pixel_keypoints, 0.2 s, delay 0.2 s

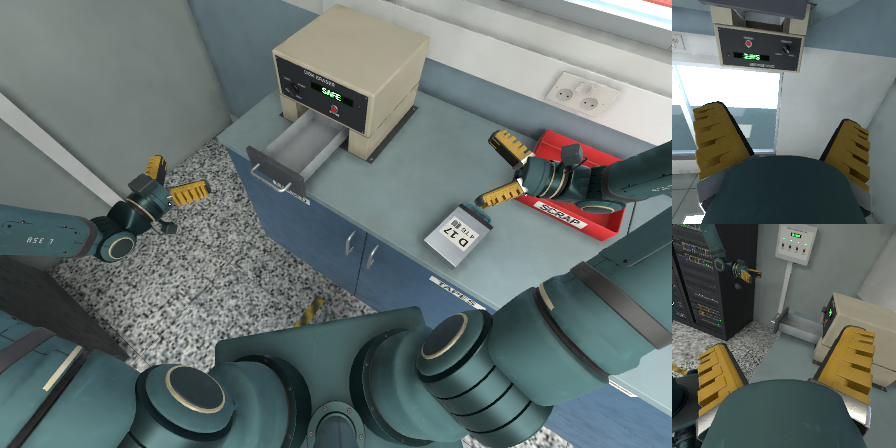R 280 -106 555, -95 -24 21, 27 -96 11, 87. L -328 -114 637, 49 -73 48, -87 -46 19, 87. Camera 720, 0 -48 -88

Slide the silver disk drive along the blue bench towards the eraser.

R717433509642459528650381522
